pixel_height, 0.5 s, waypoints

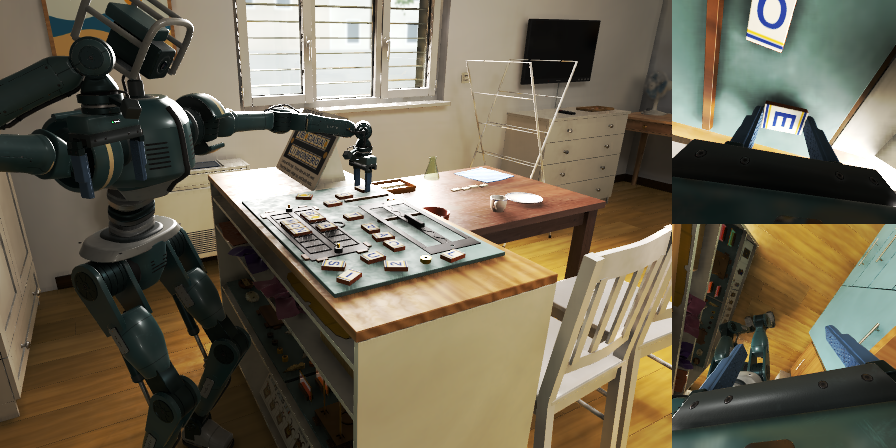R -391 225 807, 0 100 0, -37 0 -93, 110. L 96 495 1693, 0 100 0, -54 0 84, 56. Base. Camera 522, 0 36 93, 100 0 0

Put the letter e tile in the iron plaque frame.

R114181296 L360178058500500500494 B500500500
